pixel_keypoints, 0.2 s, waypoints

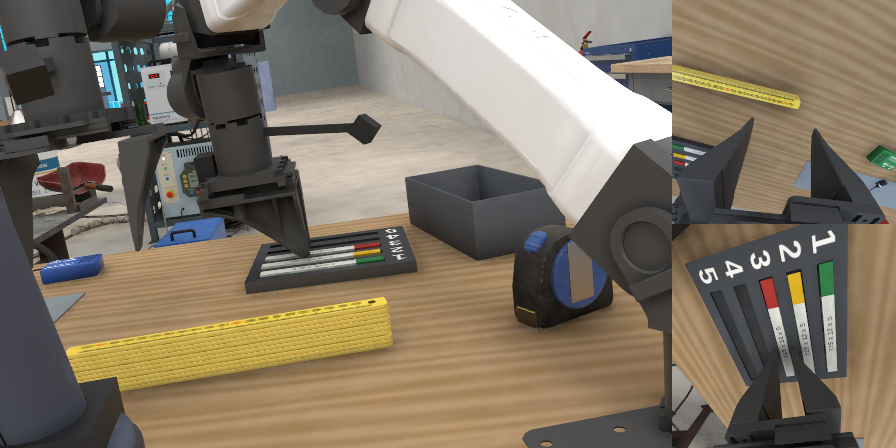R -35 20 734, 17 94 30, -1 31 -95, 20. L -181 14 482, 17 97 20, -98 19 -9, 75. Camera 203, -14 -97 -22

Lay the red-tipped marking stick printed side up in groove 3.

R464297485481455493474473495 L203275500
